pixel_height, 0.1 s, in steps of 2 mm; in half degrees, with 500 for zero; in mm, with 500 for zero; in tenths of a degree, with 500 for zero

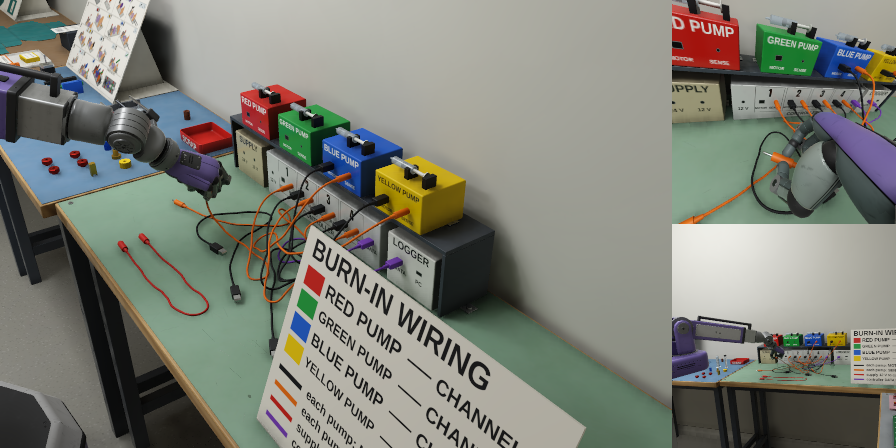R -268 646 1222, -1 91 42, 100 1 -1, 0, tips 18 37 104, 19 57 104, 7 32 70, -8 29 64, -17 31 57. Base. Camera 1530, 0 51 86, 100 1 0

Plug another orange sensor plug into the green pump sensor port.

R220184450502520499500t500507496i501492496m500501500r500499498l501499502 B500500500
